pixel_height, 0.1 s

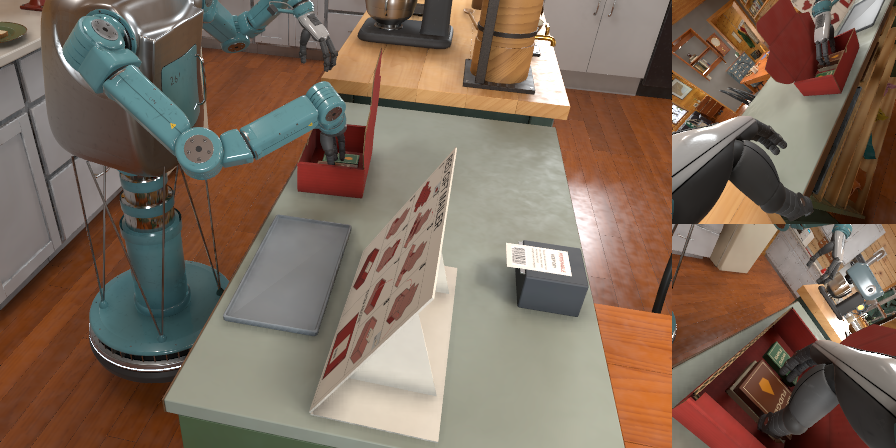R 26 691 1295, 14 99 -2, 15 0 99, 62, tips 15 8 125, 21 85 126, 4 85 125. L -37 597 1735, 0 100 0, -79 0 61, 75, tips 15 -2 124, 21 -92 126, 4 -92 125. Base. Camera 739, 2 56 83, 100 -4 0

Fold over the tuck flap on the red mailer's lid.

R334153072500500500491t500505500i500497500m500495500 Lm500500500
